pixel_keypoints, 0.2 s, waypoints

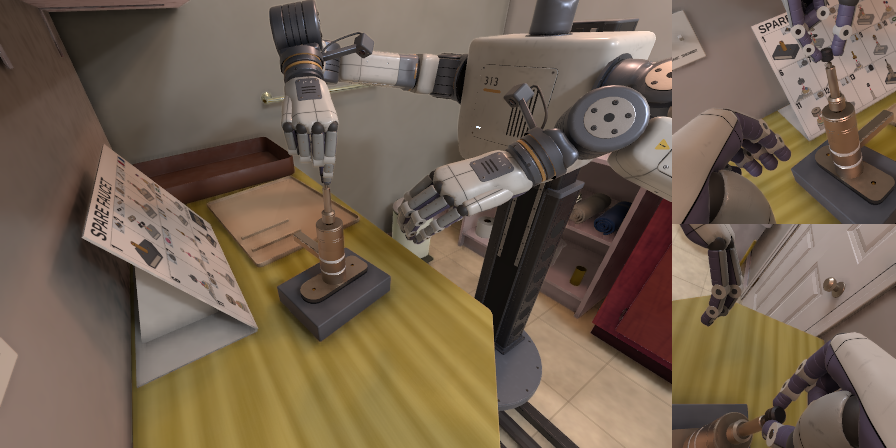R -17 -80 484, 5 86 51, 17 49 -85, 3, tips 15 35 124, 16 60 125, 6 45 62, -10 43 56, -22 42 51. L 137 -7 464, -30 61 73, 93 2 37, 60, tips 15 -9 124, 21 -84 126, 4 -84 126, -12 -85 121, -28 -87 109. Base. Camera 1314, -6 -84 -54

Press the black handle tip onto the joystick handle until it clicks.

R482303501487422499489428508t501511497i502490496m500500500r500500500l500500500 L639401500t500499500i500500500m500500500r500500500l500500501 B500500500
